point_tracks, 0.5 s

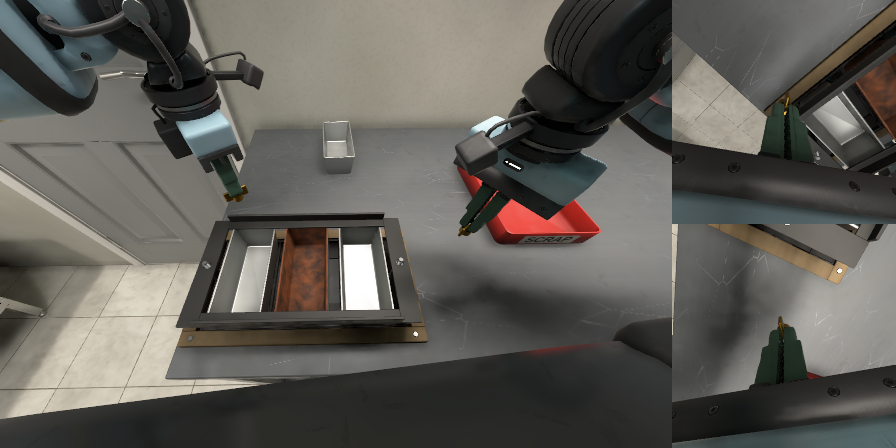R 193 -5 315, -1 60 80, -59 -65 48, 3. L -164 -61 353, 0 60 80, 59 65 -48, 3. Base. Head -6 53. Camera 363, 0 -60 -80
0: (534.0, 143.6, 0.219)
1: (480.1, 224.8, 0.309)
2: (465.5, 214.2, 0.320)
10: (192.0, 107.4, 0.257)
11: (233.8, 188.5, 0.348)
12: (228.5, 180.3, 0.359)
base: (0.000, 0.000, 0.000)
head: (-0.106, 0.929)

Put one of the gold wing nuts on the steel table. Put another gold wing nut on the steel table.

0: (501.1, 197.5, 0.290)
1: (464.7, 250.0, 0.381)
2: (454.7, 241.9, 0.391)
10: (231.6, 154.4, 0.343)
11: (256.6, 208.9, 0.435)
12: (252.3, 202.6, 0.445)
head: (-0.104, 0.929)
